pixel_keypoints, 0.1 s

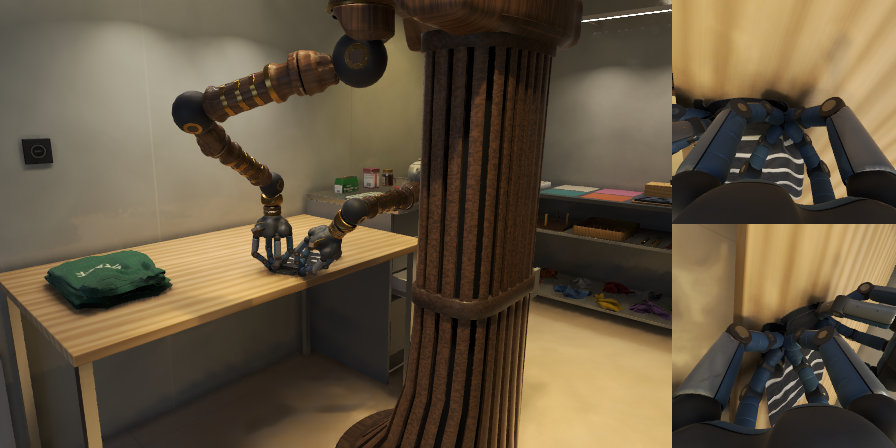R -111 146 1595, -60 66 45, -12 -63 76, 6, tips 0 -14 173, 10 1 170, 1 12 172, -13 -1 172. L -215 144 1636, -1 98 22, -93 8 -36, 8, tips 0 15 171, 14 1 170, 0 -12 169, -12 2 169. Base. Camera 1319, 0 -98 -22

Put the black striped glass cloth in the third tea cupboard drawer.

R487529500467565502466561498t500520486i475499480m499471479r529501478 L437511500435561501440561498t500484490i476499483m500523483r523498484 B500500500
